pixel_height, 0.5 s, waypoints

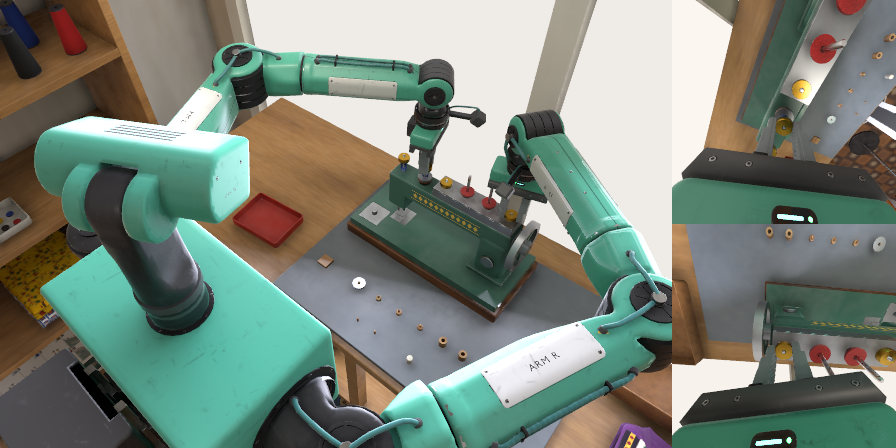R 304 808 695, 0 100 0, -89 0 45, 23. L 147 798 837, -1 100 0, -45 0 -89, 23. Base. Camera 1068, -5 76 65, 100 6 0

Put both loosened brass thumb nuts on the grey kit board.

R513206281500499500477 L425156292500501500477 B500500500
